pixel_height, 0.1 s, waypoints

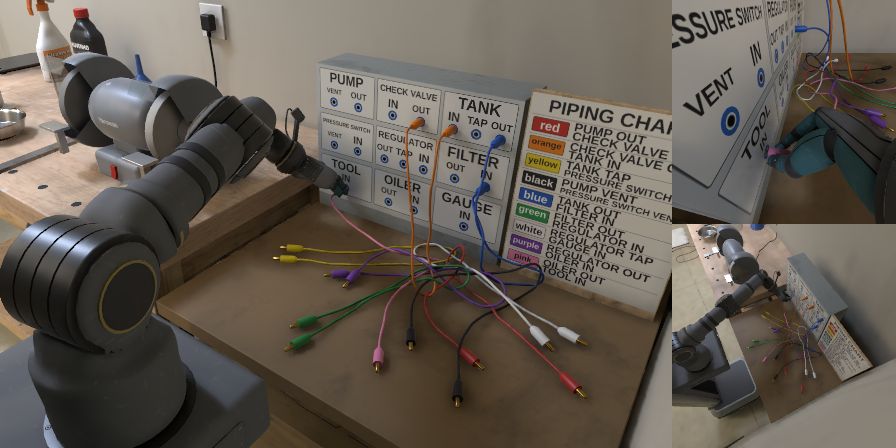R 5 488 961, 42 71 57, 69 17 -71, 1, tips 13 30 104, 13 50 107, 6 38 53. Base. Camera 550, 0 51 86, 100 1 0

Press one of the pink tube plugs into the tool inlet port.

R341186063501502499499t505520492i505474488m500499501 B500499500
